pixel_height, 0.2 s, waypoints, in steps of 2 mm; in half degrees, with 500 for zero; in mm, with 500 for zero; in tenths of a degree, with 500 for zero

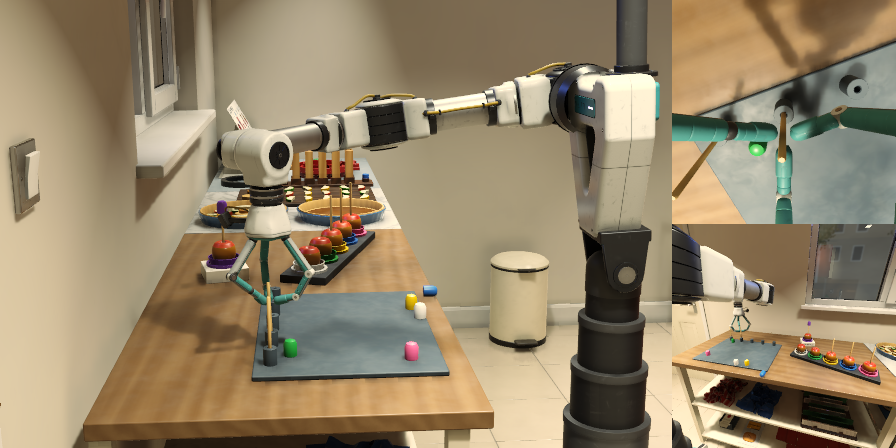R -124 509 1536, 0 100 0, 74 0 67, 14, tips 0 -13 167, 11 6 167, -12 7 167. Base. Camera 1379, 0 22 98, 100 1 0

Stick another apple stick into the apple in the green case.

R270323426500500500495t500501499i498499499m502499499 B500500500
